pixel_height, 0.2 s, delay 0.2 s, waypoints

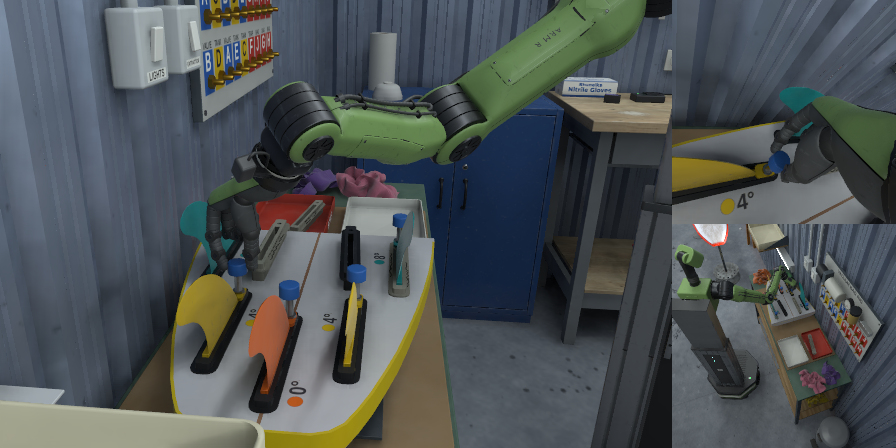R -124 327 702, -1 100 0, -74 -1 68, 2, tips 2 35 124, 28 59 125, 7 45 70, -10 41 62. Base. Camera 485, 0 36 93, 100 -1 0

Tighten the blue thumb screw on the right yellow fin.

R237260158500500500498t513506497i492494497m500500499r500500498
